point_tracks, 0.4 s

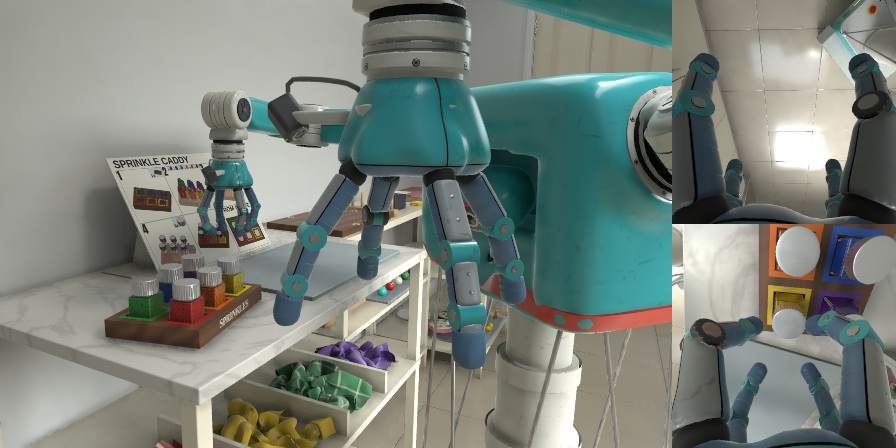R -196 7 952, -1 98 18, -58 -15 80, 52, tips 0 -33 123, 33 0 123, 0 32 123, -32 0 123. L 43 44 311, -1 98 18, -27 -18 95, 126, tips 0 73 123, 73 0 123, 0 -73 123, -73 0 123. Base. Camera 335, 1 -98 -18
0: (227.6, 161.9, 0.931)
1: (237.8, 230.1, 0.924)
2: (221.5, 224.0, 0.981)
3: (0.000, -0.033, 0.123)
4: (0.033, 0.000, 0.123)
5: (0.000, 0.032, 0.123)
6: (-0.032, 0.000, 0.123)
10: (413.1, 90.8, 0.289)
11: (366.6, 264.4, 0.380)
12: (467.9, 343.6, 0.242)
13: (0.000, 0.073, 0.123)
14: (0.073, 0.000, 0.123)
15: (0.000, -0.073, 0.123)
16: (-0.073, 0.000, 0.123)
base: (0.000, 0.000, 0.000)

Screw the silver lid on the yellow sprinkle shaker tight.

0: (249.8, 137.1, 0.890)
1: (260.8, 208.4, 0.883)
2: (242.0, 202.9, 0.941)
3: (0.000, -0.034, 0.123)
5: (0.000, 0.033, 0.123)
6: (-0.034, 0.000, 0.123)
10: (413.8, 90.8, 0.289)
11: (367.0, 264.3, 0.380)
12: (468.6, 343.5, 0.242)
